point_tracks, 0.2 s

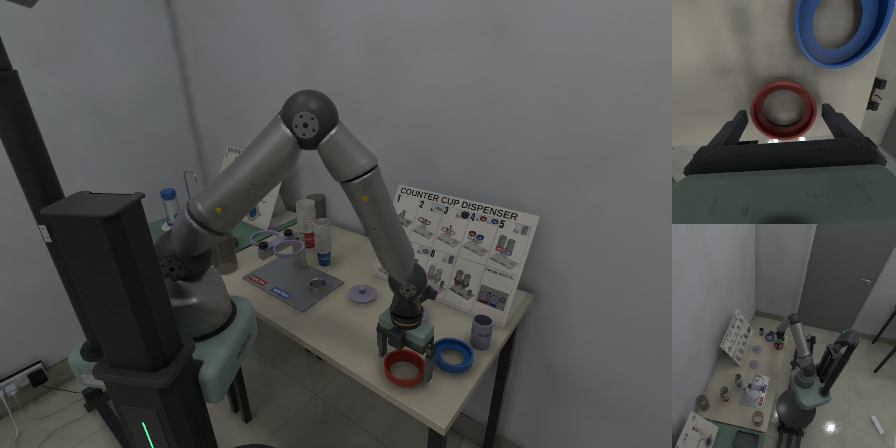R 154 312 869, 5 90 44, 75 25 -61, 108. Base. Camera 700, -5 -90 -44
0: (405.1, 319.5, 0.817)
1: (380.2, 348.9, 0.908)
2: (429.1, 375.7, 0.830)
base: (0.000, 0.000, 0.000)

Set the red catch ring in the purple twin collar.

0: (404.8, 322.0, 0.821)
1: (380.1, 351.1, 0.912)
2: (428.7, 377.9, 0.834)
